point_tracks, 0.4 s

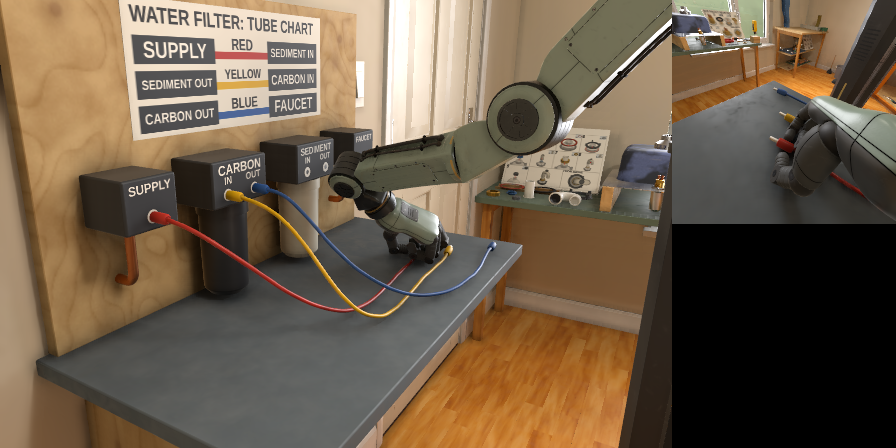R 169 66 1154, 8 71 70, 99 5 -16, 11, tips 22 35 128, 23 78 130, 8 53 89, -13 48 80. Base. Camera 1251, 0 -96 -29
0: (416.0, 213.1, 1.070)
1: (407.2, 253.6, 1.156)
2: (421.8, 254.5, 1.151)
3: (0.022, 0.035, 0.128)
4: (0.023, 0.078, 0.130)
5: (0.008, 0.053, 0.089)
6: (-0.013, 0.048, 0.080)
base: (0.000, 0.000, 0.000)

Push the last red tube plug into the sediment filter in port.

0: (416.5, 214.2, 1.068)
1: (407.7, 254.7, 1.154)
2: (422.3, 255.6, 1.149)
3: (0.022, 0.035, 0.129)
4: (0.023, 0.077, 0.130)
